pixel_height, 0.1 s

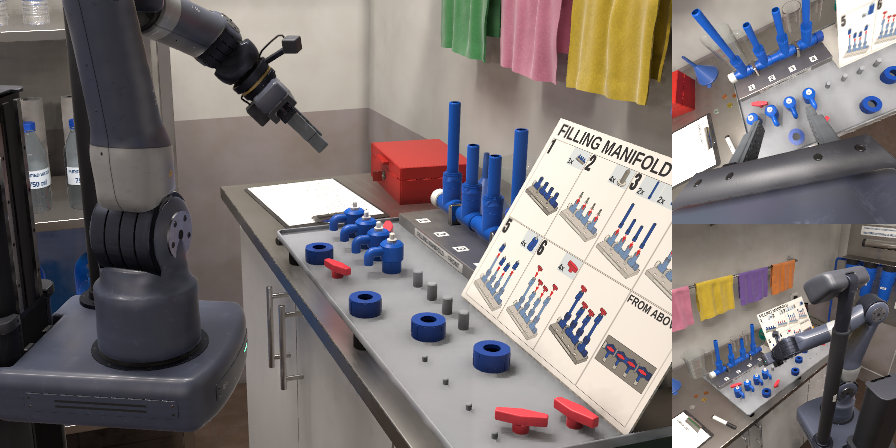R -35 326 1429, 69 72 10, 15 0 -99, 62. Base. Camera 580, 0 31 95, 100 1 0

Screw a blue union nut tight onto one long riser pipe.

R309138253501501499500 B500500500
